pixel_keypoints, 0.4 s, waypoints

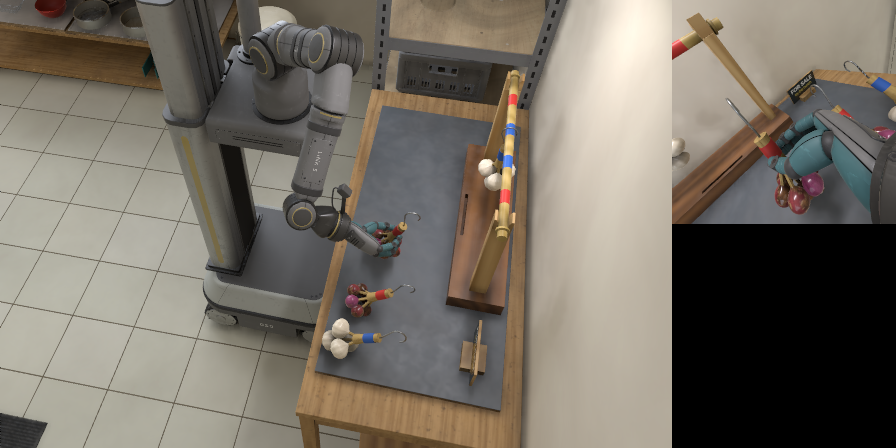R 124 21 1302, 77 -21 61, 43 87 -24, 11, tips 13 27 104, 17 50 105, 4 52 105. Base. Camera 1219, 0 -57 -82

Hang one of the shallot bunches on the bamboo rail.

R556432532597405516602415516t502516494i500490497m500493497 B500500500
